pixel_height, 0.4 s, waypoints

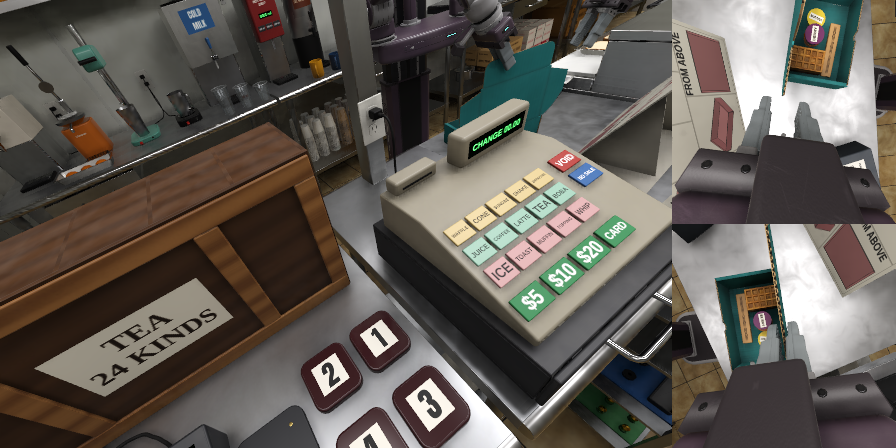R 413 300 867, 51 86 9, 28 -7 -96, 10. L 647 314 934, -47 86 -17, -27 4 96, 30. Base. Camera 579, -15 66 73, 97 22 0

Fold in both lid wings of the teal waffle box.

R504062277482501495494 L571060218499499500500 B500500500
